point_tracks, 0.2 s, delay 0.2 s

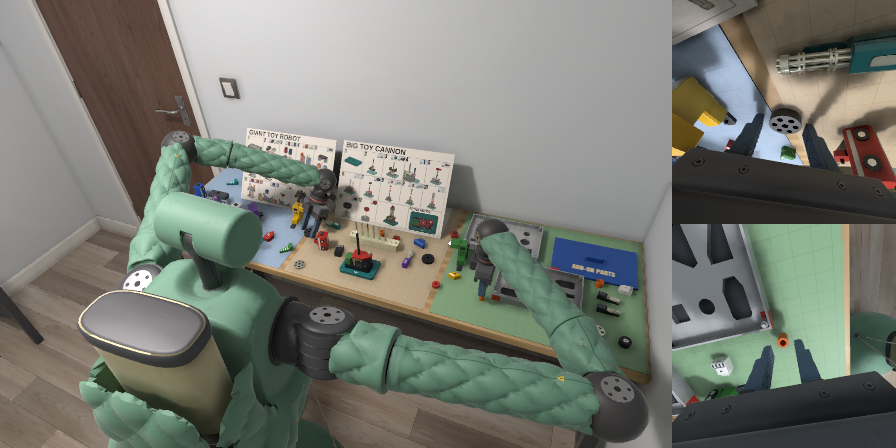R 439 191 1309, 10 78 62, -44 59 -68, 30. L -104 26 1662, -30 88 37, 56 48 -68, 55. Camera 1058, -10 -78 -62
0: (486.9, 257.8, 1.235)
1: (483.9, 281.4, 1.326)
2: (480.5, 292.9, 1.292)
10: (316.5, 201.4, 1.617)
11: (312.7, 234.7, 1.637)
12: (302.5, 225.1, 1.688)

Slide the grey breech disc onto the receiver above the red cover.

0: (486.9, 257.7, 1.235)
1: (483.9, 281.4, 1.326)
2: (480.4, 292.9, 1.293)
10: (316.7, 201.5, 1.618)
11: (311.7, 233.6, 1.643)
12: (303.9, 226.2, 1.682)
